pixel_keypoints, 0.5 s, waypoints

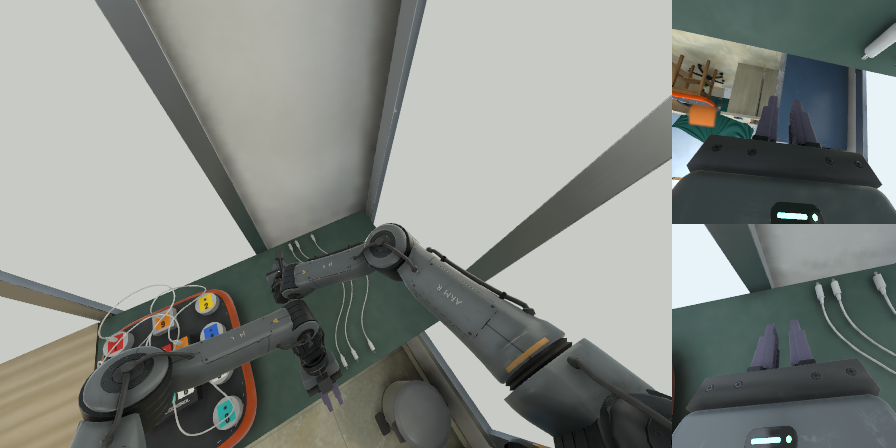R -214 159 845, -35 -18 92, 89 -38 27, 19. L -6 478 608, 35 91 21, 88 -39 27, 20. Base. Camera 1669, 0 -57 -82

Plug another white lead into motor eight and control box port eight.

R448579503439563502449556502 L482706504504751504491764504 B547430501
